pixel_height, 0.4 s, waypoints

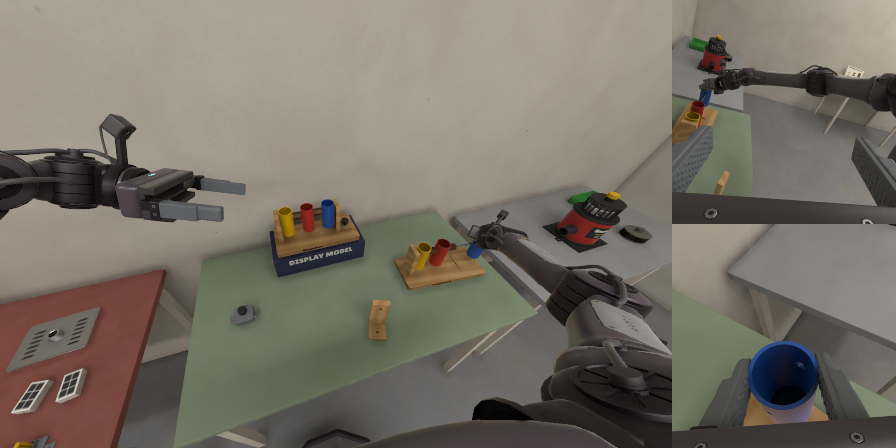R 577 640 619, 47 64 61, 79 1 -62, 48. L -175 218 296, 98 19 5, 10 -30 -95, 110. Base. Camera 797, 0 68 74, 100 0 0

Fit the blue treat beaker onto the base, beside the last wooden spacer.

R476238158500500500492 L227198579500500500500 B500500500
